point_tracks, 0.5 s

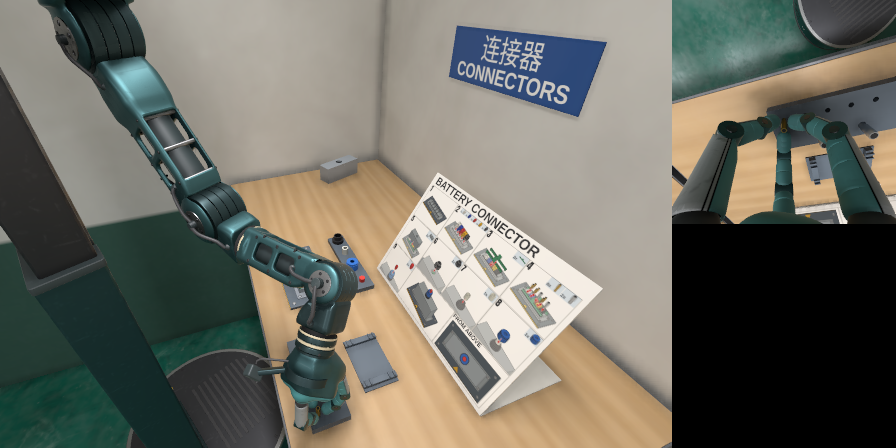R -32 317 586, 2 83 56, 42 -52 75, 13, tips 0 -15 153, 13 7 152, -13 7 152. Base. Camera 1432, -2 -83 -56
0: (312.3, 365.8, 0.519)
1: (311.7, 415.8, 0.574)
2: (320.5, 398.4, 0.598)
3: (0.000, -0.015, 0.153)
4: (0.013, 0.007, 0.152)
5: (-0.013, 0.007, 0.152)
base: (0.000, 0.000, 0.000)

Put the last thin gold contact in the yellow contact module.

0: (312.2, 366.0, 0.519)
1: (313.5, 412.5, 0.579)
2: (318.8, 401.9, 0.594)
3: (0.000, -0.008, 0.153)
4: (0.007, 0.004, 0.153)
5: (-0.009, 0.005, 0.152)
